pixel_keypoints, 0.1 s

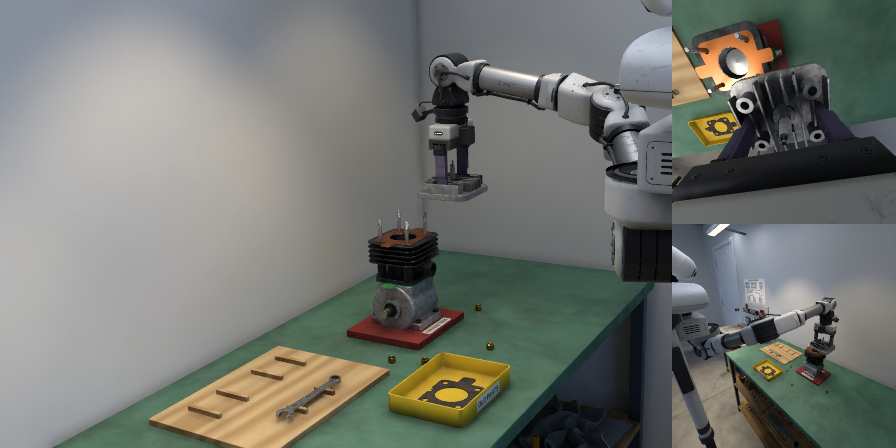R 238 -88 1814, 6 97 25, 55 -24 80, 79. Base. Camera 680, -6 -97 -25

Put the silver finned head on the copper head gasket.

R588351486580446489599433483 B500500500
